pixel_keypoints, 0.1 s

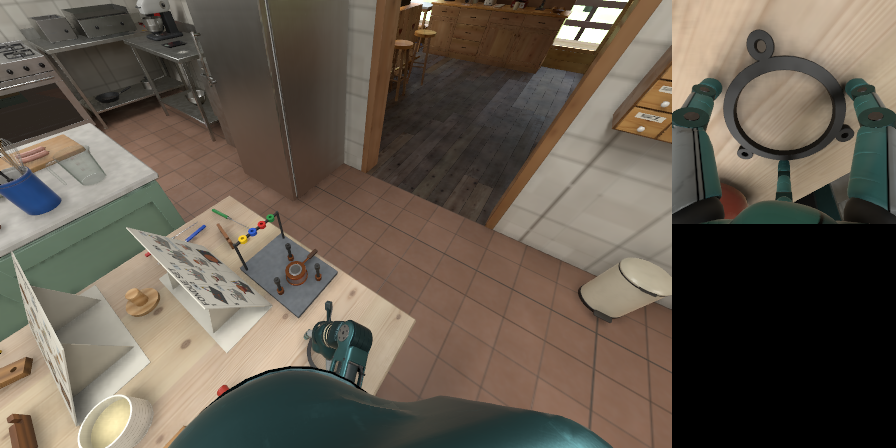R -19 389 764, 0 66 75, 88 36 -32, 148, tips 0 -85 152, 73 42 153, -73 42 152. Base. Head -26 49. Camera 1643, 0 -66 -75

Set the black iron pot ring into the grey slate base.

R492668501471667499516707503t500506500i496498500m505497500 B500500500 E501500
